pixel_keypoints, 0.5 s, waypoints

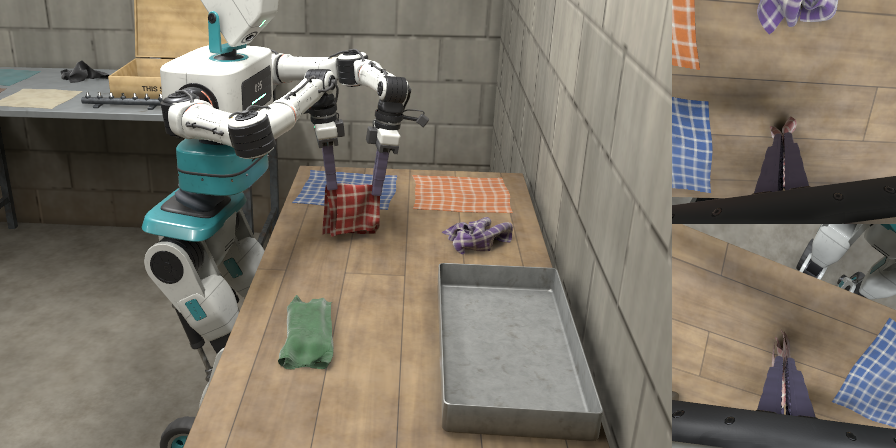R -10 -100 1999, 11 90 41, -10 -40 91, 6. L 102 -86 2019, -14 91 39, 11 40 -91, 4. Base. Camera 876, 0 -91 -41

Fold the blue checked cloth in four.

R488375483493444486491441482 L542376502536448497531442500 B500500500
